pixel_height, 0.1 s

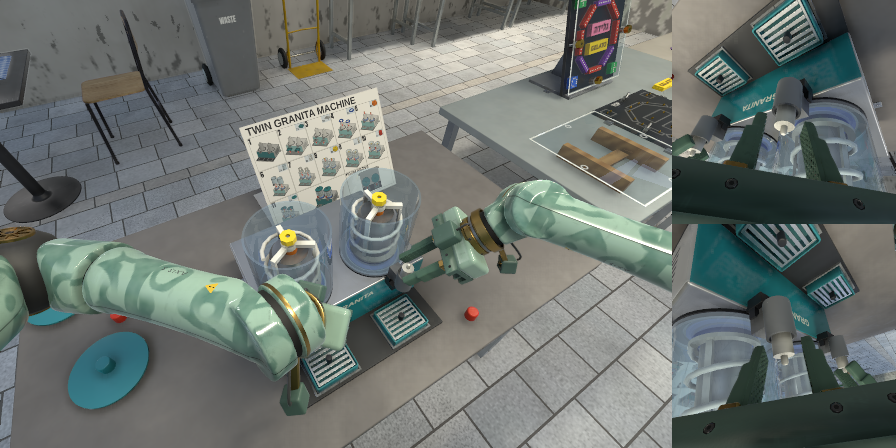R 129 469 309, -68 73 1, 0 2 -100, 37. L -26 461 217, 14 88 46, -96 1 27, 37. Base. Head 0 49. Camera 656, 0 75 66, 100 0 0

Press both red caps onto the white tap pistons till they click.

R413264196 L311311218500500500510 B500500500 E500500
